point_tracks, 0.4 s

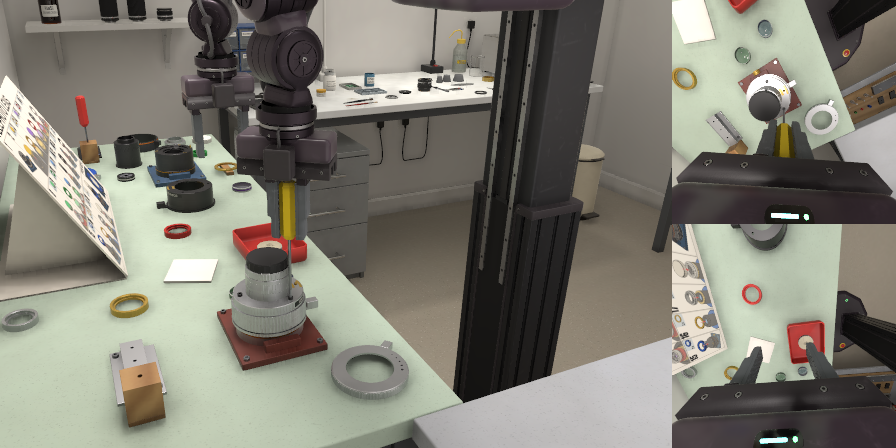R -194 -129 1013, -1 92 40, 92 -15 37, 62. L -58 5 741, -1 91 40, 98 8 -17, 20. Base. Camera 471, 1 -92 -40
0: (216.3, 75.0, 0.965)
1: (196.7, 149.3, 0.997)
2: (244.5, 144.4, 1.028)
10: (285.9, 132.3, 0.693)
11: (303.9, 228.0, 0.738)
12: (273.0, 225.3, 0.745)
base: (0.000, 0.000, 0.000)

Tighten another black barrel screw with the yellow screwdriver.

0: (216.4, 74.8, 0.965)
1: (196.7, 149.1, 0.998)
2: (244.5, 144.3, 1.028)
10: (284.1, 124.9, 0.690)
11: (294.4, 218.9, 0.742)
12: (278.8, 221.1, 0.735)
